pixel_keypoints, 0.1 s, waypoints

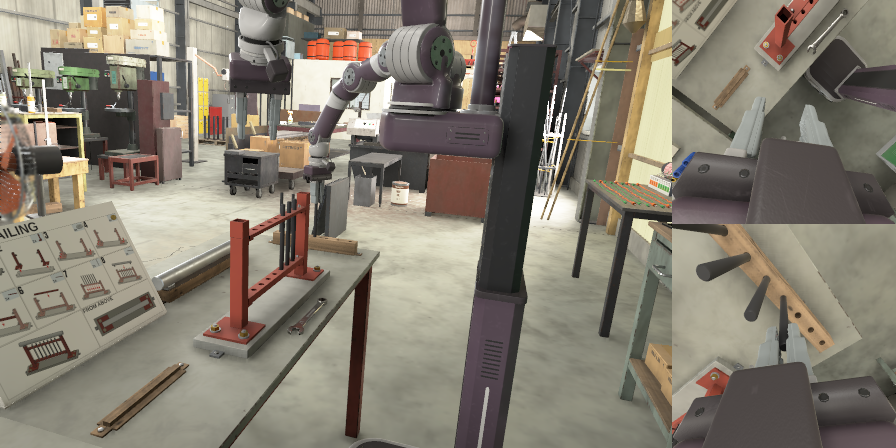R -70 -88 1762, -5 97 25, 74 -13 66, 11. L -135 -161 842, -13 82 55, 97 -1 25, 42. Base. Camera 527, 5 -97 -24

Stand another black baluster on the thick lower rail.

R480391480476442482480441478 L424253502439360501403358501 B499500500
